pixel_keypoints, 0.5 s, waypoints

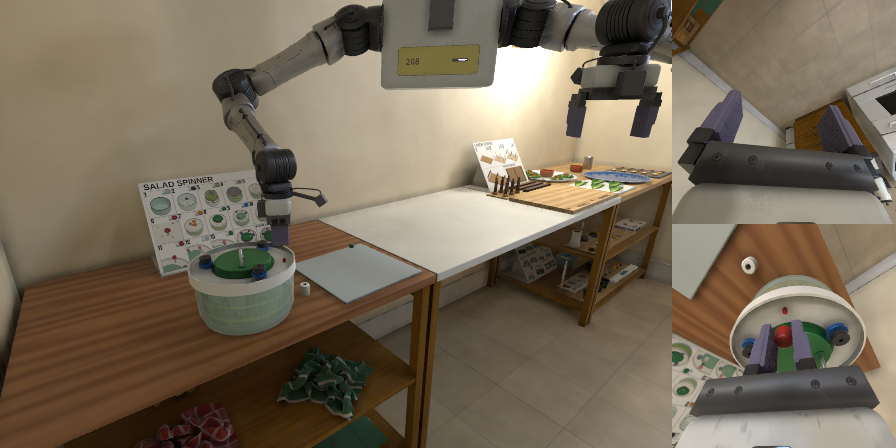R -132 33 862, 2 95 32, 11 32 -94, 21. L 477 -166 632, 1 95 32, 98 4 -17, 94. Base. Camera 498, -1 -95 -32

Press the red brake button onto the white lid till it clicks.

R443452503447523491446528514 L784247500 B500500500
